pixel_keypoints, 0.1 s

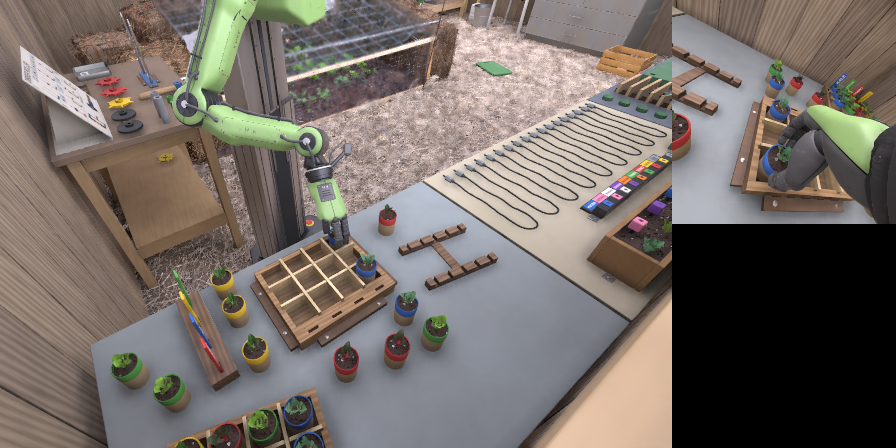R 3 20 830, 7 70 71, 28 67 -69, 46, tips 16 15 125, 24 76 126, 7 76 126, -11 42 56. Base. Camera 1485, -2 -72 -69

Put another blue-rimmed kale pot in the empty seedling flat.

R497448489497487499505525480t500490500i500512500m500512500r501499504 B500500500
